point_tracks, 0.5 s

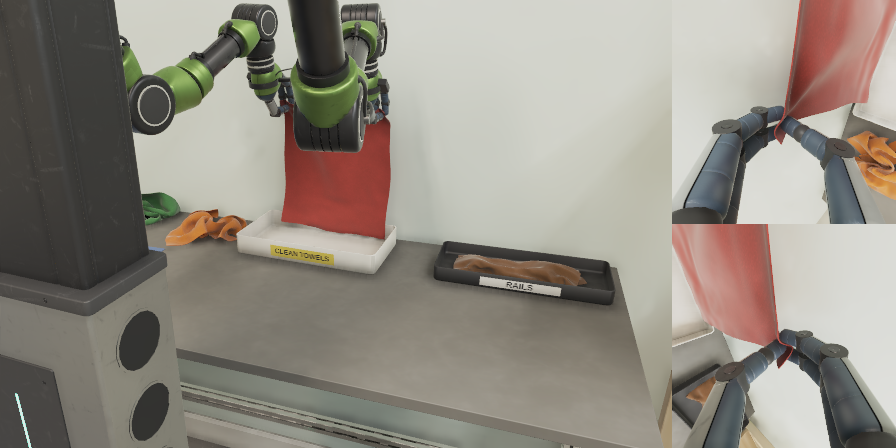R 98 -254 1275, 29 32 90, 23 -94 26, 0, tips 0 -6 146, 12 4 147, -12 6 147. L -122 -286 1357, 29 32 90, -23 94 -26, 0, tips 0 4 143, 12 -7 145, -12 -5 145. Base. Camera 566, 0 -93 -37
0: (365.4, 82.9, 1.167)
1: (377.3, 115.5, 1.272)
2: (379.1, 107.7, 1.277)
3: (0.000, -0.006, 0.146)
4: (0.012, 0.004, 0.147)
5: (-0.012, 0.006, 0.147)
10: (264.7, 77.7, 1.249)
11: (283.6, 108.7, 1.354)
12: (285.7, 101.4, 1.359)
13: (0.000, 0.004, 0.143)
14: (0.012, -0.007, 0.145)
15: (-0.012, -0.005, 0.145)
base: (0.000, 0.000, 0.000)

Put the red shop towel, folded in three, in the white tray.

0: (362.7, 89.2, 1.158)
1: (375.0, 122.3, 1.262)
2: (376.9, 114.5, 1.268)
3: (0.000, 0.011, 0.137)
4: (0.012, -0.010, 0.140)
5: (-0.012, -0.008, 0.141)
10: (261.3, 83.9, 1.239)
11: (280.4, 115.2, 1.344)
12: (282.6, 107.9, 1.350)
13: (0.000, -0.005, 0.138)
14: (0.012, 0.001, 0.142)
15: (-0.012, 0.003, 0.142)
